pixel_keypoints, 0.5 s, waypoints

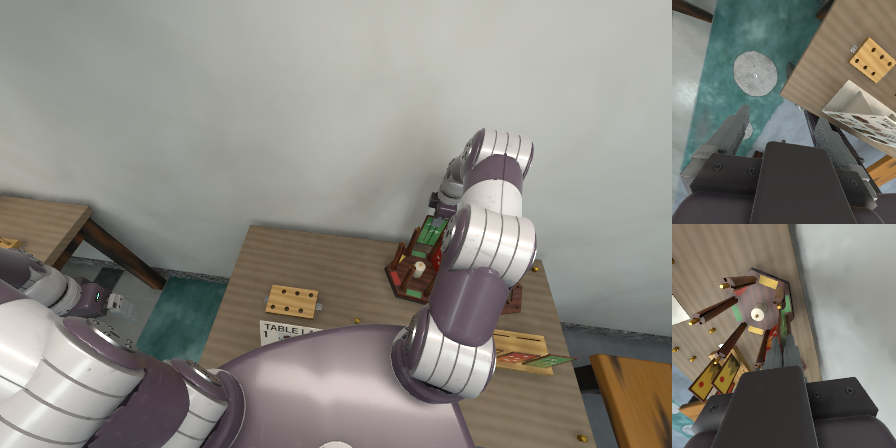R 319 -8 910, 0 56 83, 26 -80 54, 6. L -480 202 604, 1 57 82, 98 -17 11, 94. Base. Camera 1019, 0 -56 -83

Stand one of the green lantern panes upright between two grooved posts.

R602485580591518575592512569 L229612500 B500500500
